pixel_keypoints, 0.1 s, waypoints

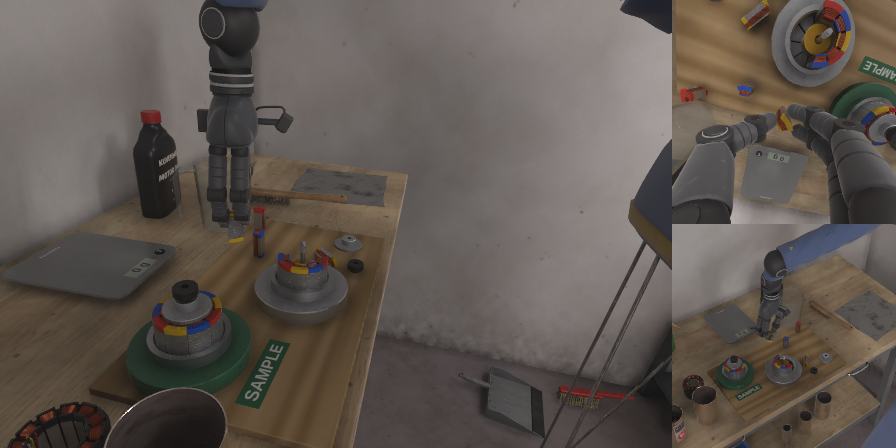R -158 -23 630, -7 90 42, 3 42 -91, 15, tips 0 -20 176, 15 13 176, -15 21 178. Camera 399, 7 -90 -43

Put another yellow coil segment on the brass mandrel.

R441322449437441440444447467t500505498i500500500m500492498
